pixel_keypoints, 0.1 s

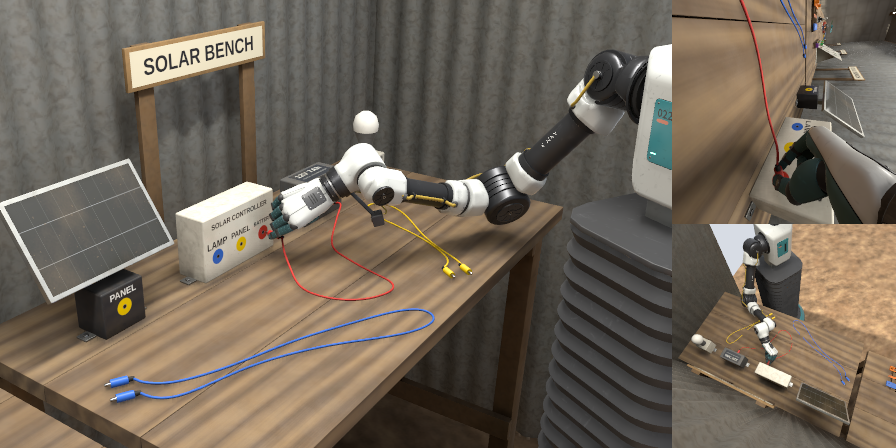R -118 17 1528, -63 42 65, -56 33 -76, 1, tips 15 36 124, 16 59 126, 7 45 63, -11 43 56, -22 41 51. Base. Camera 1539, 2 -91 -40

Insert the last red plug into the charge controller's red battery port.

R476472499443510498438514501t501513495i503486495m500500500r500500500l501499500 B500500500
